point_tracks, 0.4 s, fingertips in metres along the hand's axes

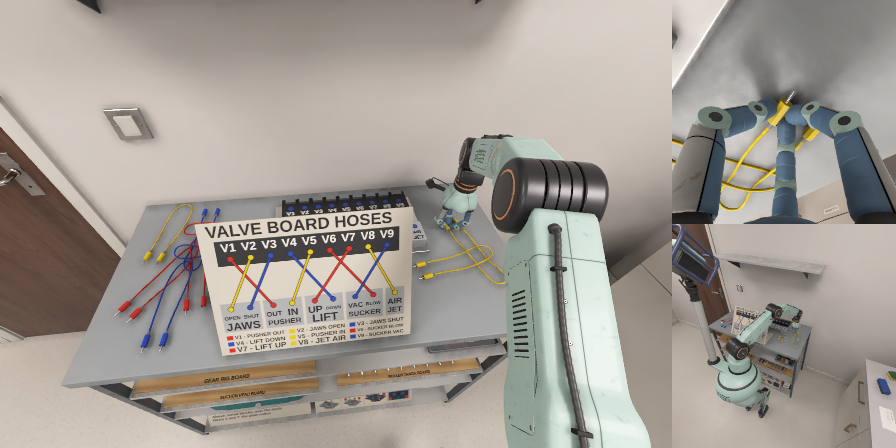R 341 1 883, -1 67 74, 92 -28 26, 6, tips 0 -16 146, 6 7 143, -6 6 143. Base. Camera 1524, 0 -68 -73
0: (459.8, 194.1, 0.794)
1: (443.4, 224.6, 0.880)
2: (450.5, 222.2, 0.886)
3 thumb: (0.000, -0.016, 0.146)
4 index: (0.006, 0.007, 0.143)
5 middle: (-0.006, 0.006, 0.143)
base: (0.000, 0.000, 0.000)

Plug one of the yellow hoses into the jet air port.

0: (460.7, 192.7, 0.790)
1: (445.0, 223.2, 0.877)
2: (450.4, 221.4, 0.882)
3 thumb: (0.000, 0.000, 0.138)
4 index: (-0.006, -0.004, 0.134)
5 middle: (0.007, -0.004, 0.134)
